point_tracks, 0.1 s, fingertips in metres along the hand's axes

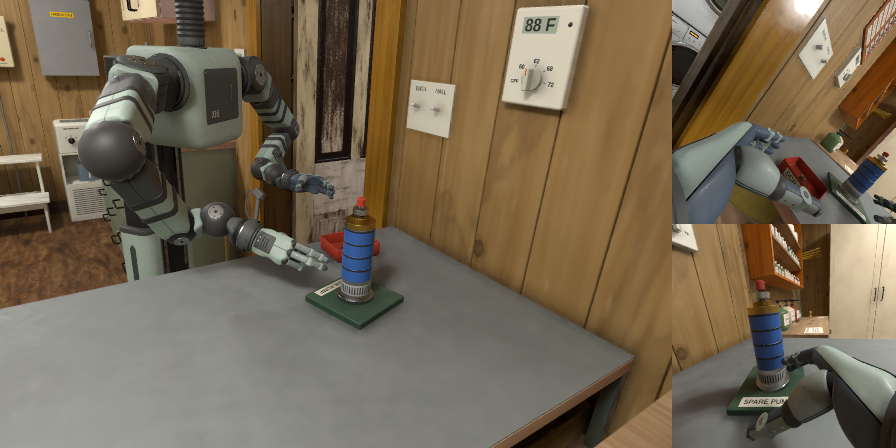R -47 67 892, 76 39 52, 50 18 -85, 80, tips 13 -7 104, 20 85 106, 5 86 106, -8 34 55. L -58 -94 1211, 16 40 -90, -99 3 -16, 80, tips 13 7 104, 17 -86 105, 3 -86 106, -11 -86 103. Base. Camera 470, 4 -93 -37
0: (260.5, 233.6, 0.829)
1: (300.5, 250.5, 0.935)
2: (323.2, 262.7, 0.850)
3 thumb: (0.013, -0.007, 0.104)
4 index: (0.020, 0.085, 0.106)
5 middle: (0.005, 0.086, 0.106)
6 ring: (-0.008, 0.034, 0.055)
10: (308.8, 175.1, 1.319)
11: (295.0, 188.7, 1.203)
12: (331.7, 188.0, 1.219)
13 thumb: (0.013, 0.007, 0.104)
14 index: (0.017, -0.086, 0.105)
15 middle: (0.003, -0.086, 0.106)
16 ring: (-0.011, -0.086, 0.103)
base: (0.000, 0.000, 0.000)

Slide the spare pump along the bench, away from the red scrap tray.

0: (259.1, 243.4, 0.817)
1: (306.7, 254.1, 0.915)
2: (324.3, 271.0, 0.826)
3 thumb: (0.013, -0.007, 0.105)
5 middle: (0.005, 0.086, 0.105)
10: (308.9, 175.1, 1.320)
11: (295.1, 188.7, 1.203)
12: (331.7, 188.0, 1.219)
13 thumb: (0.013, 0.007, 0.105)
14 index: (0.017, -0.085, 0.105)
15 middle: (0.003, -0.085, 0.106)
16 ring: (-0.011, -0.085, 0.102)
